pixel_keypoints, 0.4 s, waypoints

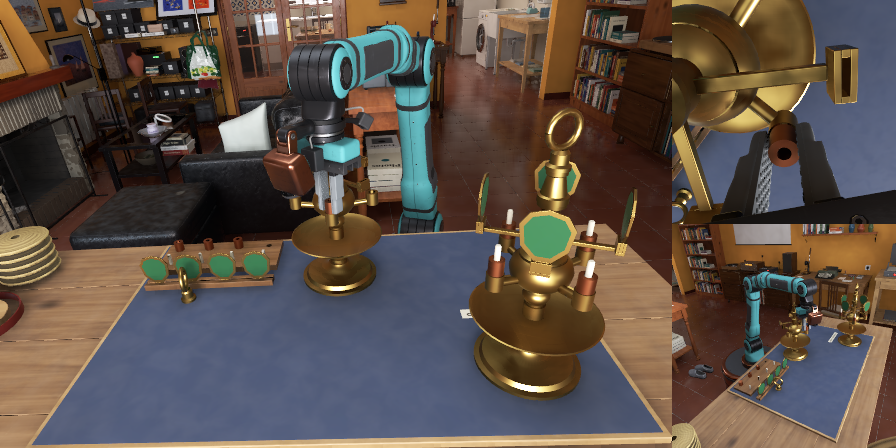R -10 -35 786, 7 88 46, 76 26 -60, 20. Base. Camera 1405, -8 -88 -47

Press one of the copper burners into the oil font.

R488369499483462503505473495 B500500500
